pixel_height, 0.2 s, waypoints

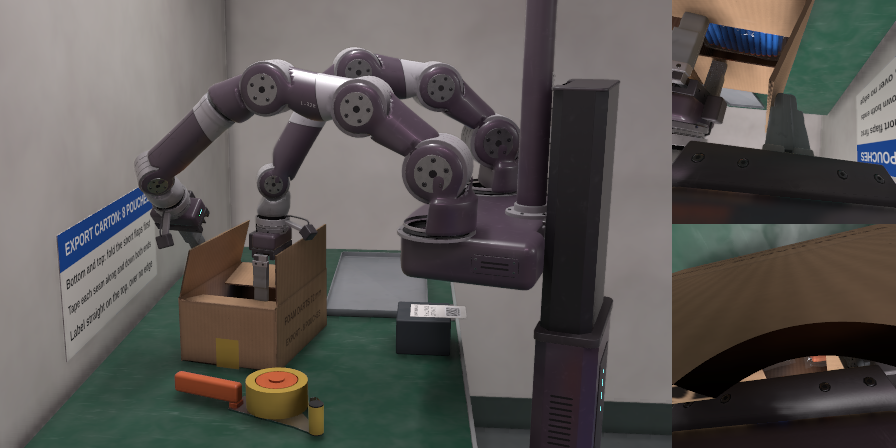R -132 533 1672, -3 100 1, -34 0 -94, 94. L -277 428 1639, 22 74 63, -94 0 33, 0. Base. Camera 658, 0 23 97, 100 0 0

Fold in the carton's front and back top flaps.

R271287125500500499501 L208252210499501499500 B500500499
